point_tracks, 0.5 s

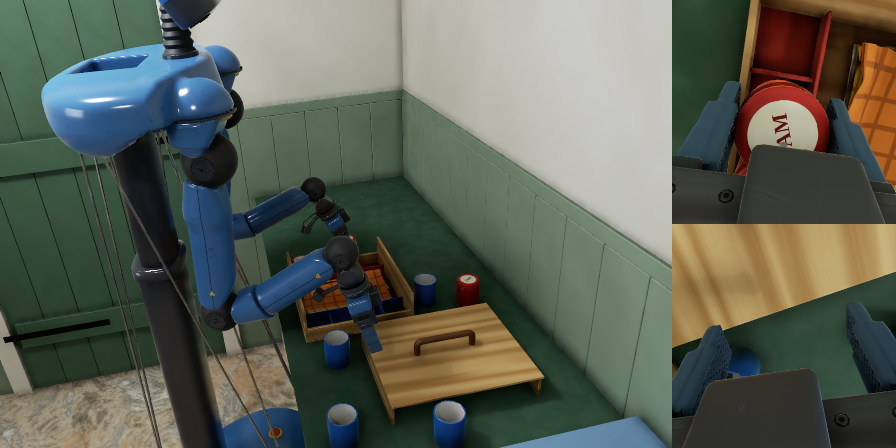R 85 251 1305, 33 84 42, 3 44 -90, 91. L 42 63 1791, 49 74 46, 20 41 -89, 64. Base. Camera 955, -8 -90 -44
0: (355.7, 290.7, 1.255)
1: (369.9, 317.9, 1.355)
2: (374.2, 347.3, 1.256)
10: (329.6, 214.5, 1.736)
11: (351.4, 249.0, 1.753)
12: (345.3, 237.2, 1.828)
base: (0.000, 0.000, 0.000)

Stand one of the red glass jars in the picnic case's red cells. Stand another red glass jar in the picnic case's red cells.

0: (355.8, 290.8, 1.255)
1: (370.0, 318.0, 1.355)
2: (374.4, 347.4, 1.256)
10: (329.3, 216.8, 1.739)
11: (350.7, 250.7, 1.760)
12: (345.2, 239.8, 1.828)
